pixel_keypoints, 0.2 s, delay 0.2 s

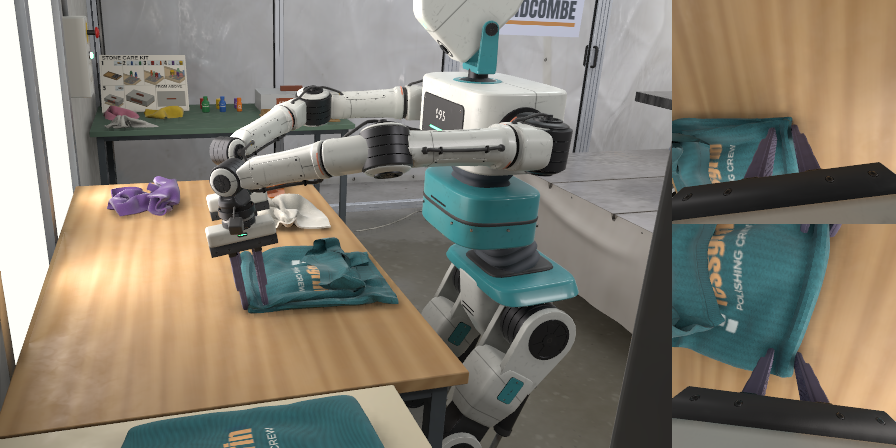R -199 82 1498, 13 92 38, -96 22 -20, 37. L -163 151 1306, 13 92 38, -95 22 -21, 28. Base. Camera 606, 3 -94 -34

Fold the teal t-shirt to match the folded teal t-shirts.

R407481502425550501409556503 L411532502415616504429610500 B500500500
